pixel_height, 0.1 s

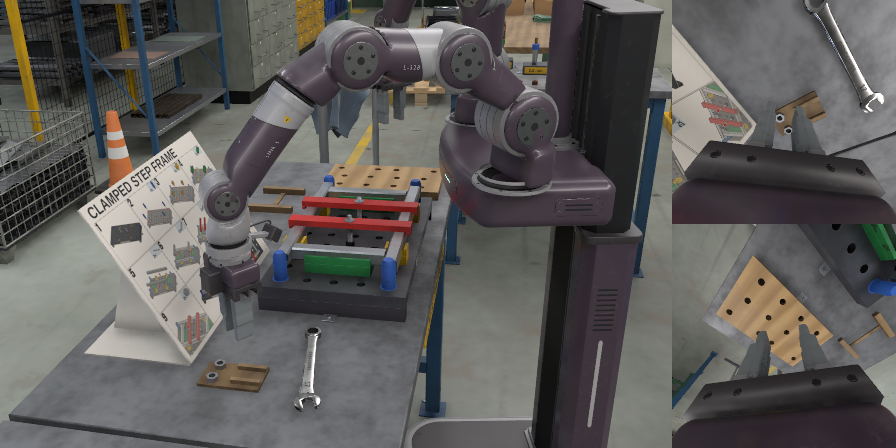R 119 463 1685, 0 100 0, -76 0 -65, 42. L -176 597 963, 1 100 1, 60 1 -80, 26. Base. Camera 643, -1 40 91, 100 3 0

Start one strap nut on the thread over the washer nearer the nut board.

R390115180500500500500 L220343034499487501500 B500500500
